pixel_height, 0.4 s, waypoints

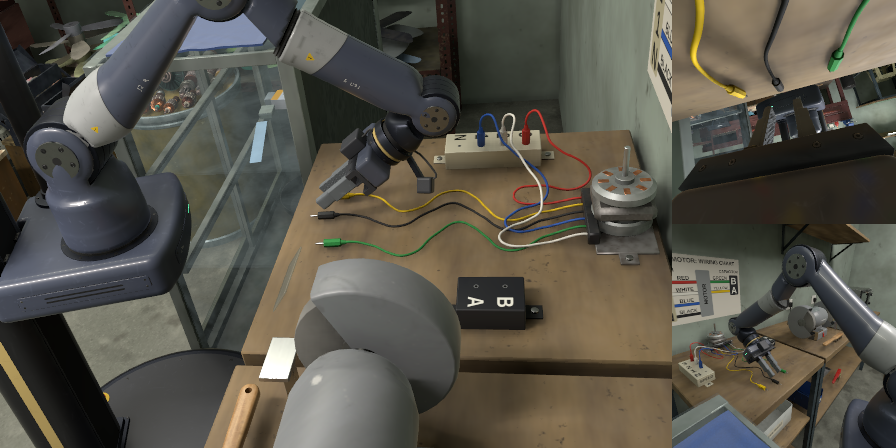R -108 598 934, -79 61 10, -13 1 -99, 28. Camera 647, -9 57 81, 99 15 0

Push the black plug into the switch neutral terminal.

R330210015500500500500
